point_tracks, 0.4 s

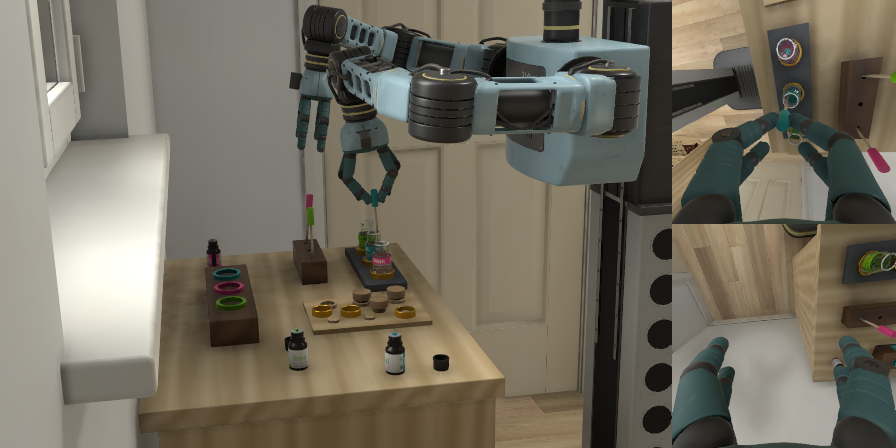R -51 -168 1841, -14 96 25, 7 26 -96, 112, tips 19 -66 131, 19 66 131, -19 66 131, -19 -66 131. L 65 -55 1650, 17 94 28, -99 17 3, 6, tips 19 11 131, 19 -12 132, -19 -24 131, -19 24 131. Base. Camera 522, -3 -96 -26
0: (317.3, 76.0, 1.812)
1: (307.8, 131.7, 1.905)
2: (310.5, 143.2, 1.778)
3: (0.019, -0.066, 0.131)
4: (0.019, 0.066, 0.131)
5: (-0.019, 0.066, 0.131)
6: (-0.019, -0.066, 0.131)
10: (361.0, 125.2, 1.616)
11: (364.8, 193.1, 1.651)
12: (379.5, 190.6, 1.650)
13: (0.019, 0.011, 0.131)
14: (0.019, -0.012, 0.132)
15: (-0.019, -0.024, 0.131)
16: (-0.019, 0.024, 0.131)
base: (0.000, 0.000, 0.000)

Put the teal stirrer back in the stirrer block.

0: (318.6, 75.2, 1.808)
1: (308.9, 130.9, 1.901)
2: (311.7, 142.6, 1.774)
10: (363.5, 125.0, 1.623)
11: (367.4, 194.1, 1.644)
12: (378.7, 192.4, 1.644)
13: (0.019, 0.000, 0.126)
14: (0.019, 0.005, 0.124)
